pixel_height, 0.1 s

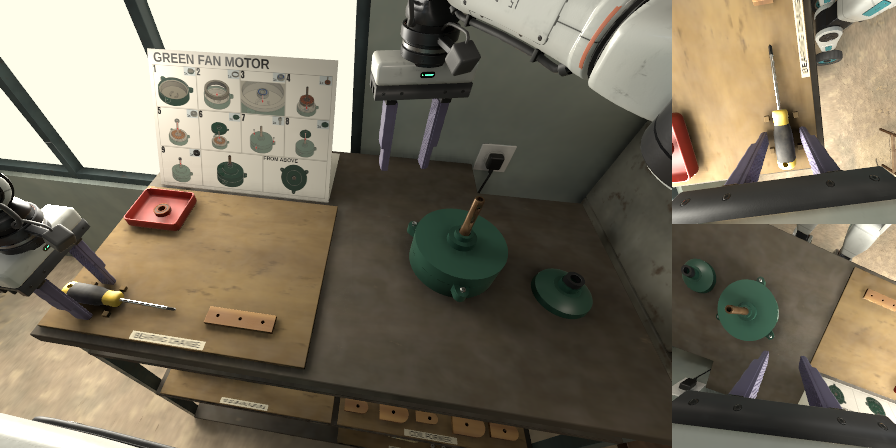R 114 330 431, 0 100 0, -100 0 -8, 56. L -432 511 278, 0 100 0, -15 0 -99, 58. Base. Head 12 49. Camera 534, 0 75 66, 100 0 0

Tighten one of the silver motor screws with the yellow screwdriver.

R403159204 L093294023500500500460 B500500500
